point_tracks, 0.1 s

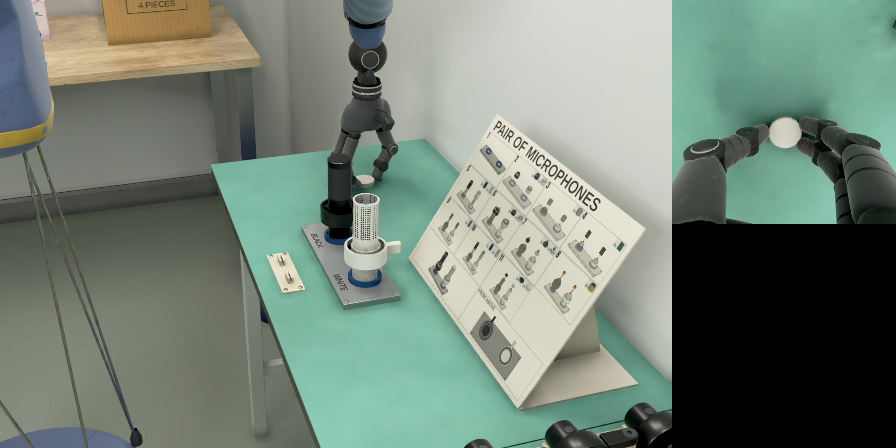R 62 -105 1757, -1 88 48, -86 24 -45, 37, tips 0 -31 177, 15 29 179, -15 28 179. Base. Camera 1576, 0 -88 -48
0: (365.2, 121.1, 1.699)
1: (375.0, 170.9, 1.770)
2: (352.5, 176.6, 1.744)
3: (0.000, -0.031, 0.177)
4: (0.015, 0.029, 0.179)
5: (-0.015, 0.028, 0.179)
base: (0.000, 0.000, 0.000)

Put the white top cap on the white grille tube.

0: (365.2, 121.2, 1.699)
1: (372.1, 171.7, 1.766)
2: (355.6, 175.9, 1.748)
3: (0.000, -0.025, 0.175)
4: (0.015, 0.025, 0.177)
5: (-0.015, 0.024, 0.177)
